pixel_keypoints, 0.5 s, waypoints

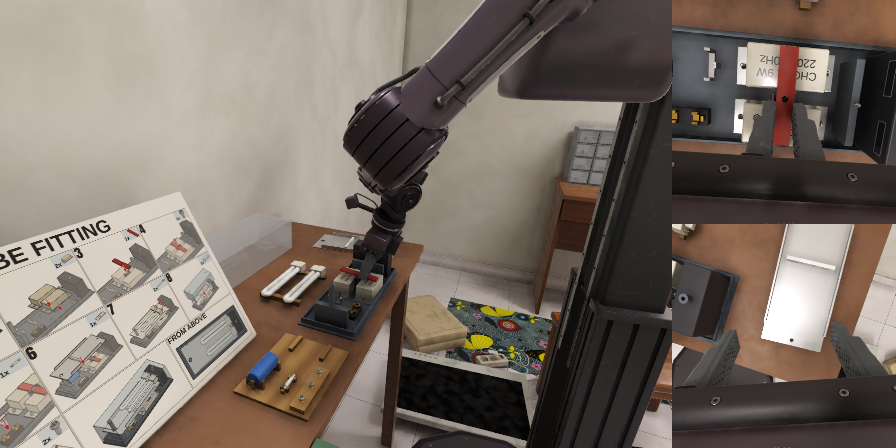R 153 -59 1032, -44 84 32, 2 -34 94, 84. L 67 108 862, -31 83 46, 40 -32 86, 15. Base. Camera 454, 2 -94 -35

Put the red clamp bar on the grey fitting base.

R577408500557475500553458500 L547497495531559492527566499 B500500500
